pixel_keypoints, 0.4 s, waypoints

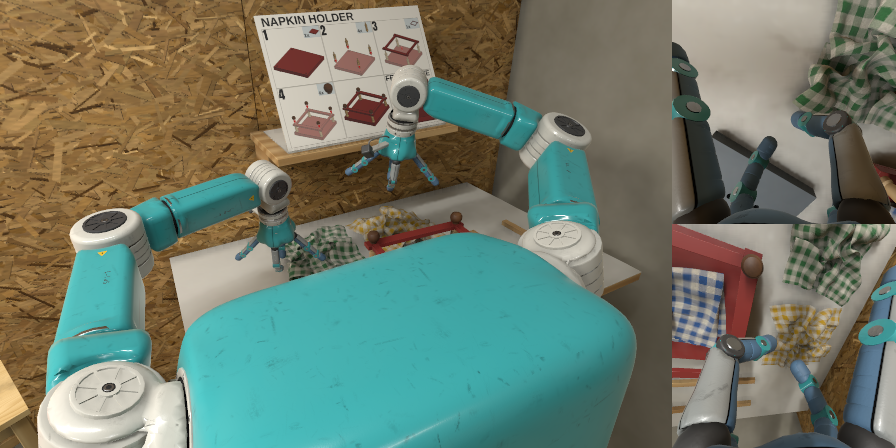R 121 -95 923, -7 74 67, 11 -66 74, 23, tips 0 -18 123, 94 0 110, 0 18 123, -96 0 109. L -122 81 934, 3 75 66, 3 -66 75, 23, tips 0 18 123, 94 0 111, 0 -19 123, -93 0 112. Base. Camera 603, -4 -87 -49

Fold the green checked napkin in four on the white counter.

R557395540548472533548452538t500500500i503500497m500500500r500500500 L442495516449547510447563517t500495497i502500498m500508496r496500497 B500500500
